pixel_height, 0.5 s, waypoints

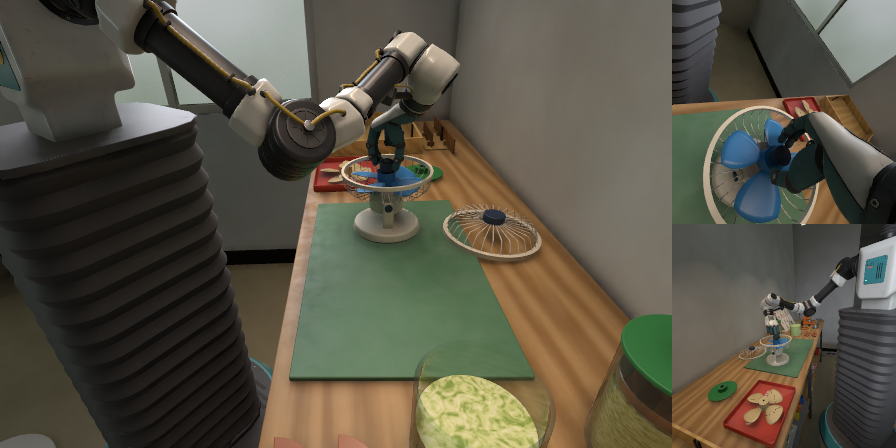R 98 312 823, 0 100 0, -63 0 78, 40, tips 15 20 124, 24 74 125, 7 74 125, -10 40 66, -21 39 60. Base. Camera 490, -3 49 87, 100 5 0

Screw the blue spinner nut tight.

R386161179500492500493t500504500i500496500m500495500r500500500l500500500 B500500500
